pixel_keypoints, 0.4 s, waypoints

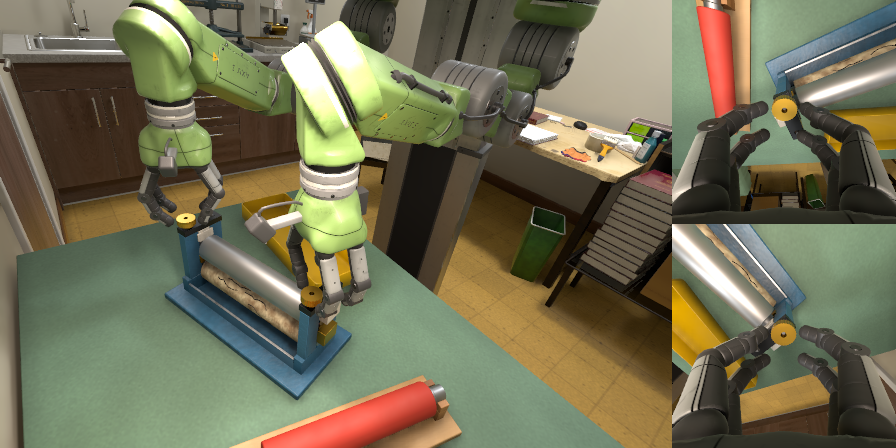R -239 -21 568, -13 79 60, -96 5 -27, 34, tips 19 -25 146, 18 25 146, -18 24 146, -18 -25 147. L -15 82 456, -5 81 58, -51 -52 68, 34, tips 18 25 147, 18 -26 147, -18 -25 147, -18 24 146. Base. Camera 1336, 11 -83 -54

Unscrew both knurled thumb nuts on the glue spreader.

R340375499364478498337480501t500509500i500496500m500496500r500505500 L491476500479577492496609511t500494500i500505500m500506500r500496501 B500500500
